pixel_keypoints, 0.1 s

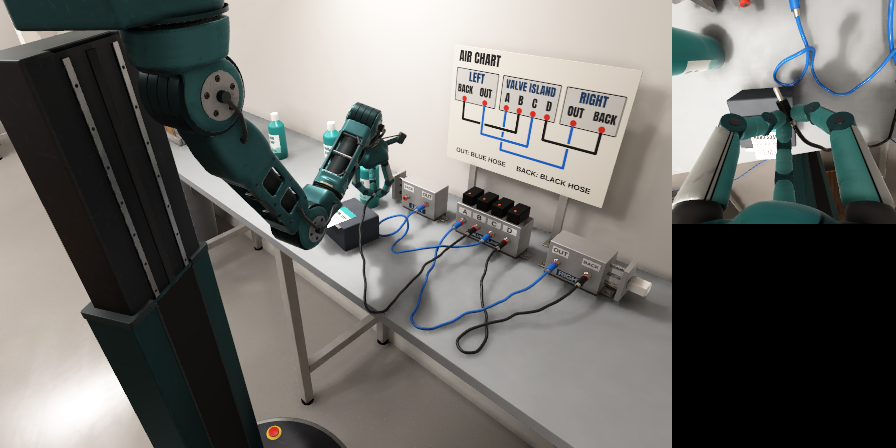R 95 -85 1148, 14 77 63, -7 64 -77, 4, tips 0 -6 149, 15 9 152, -6 3 148. Base. Camera 1575, -7 -83 -55

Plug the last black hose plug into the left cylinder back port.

R547386534550436540550453524t500524482i462478467m529484472 B500500500
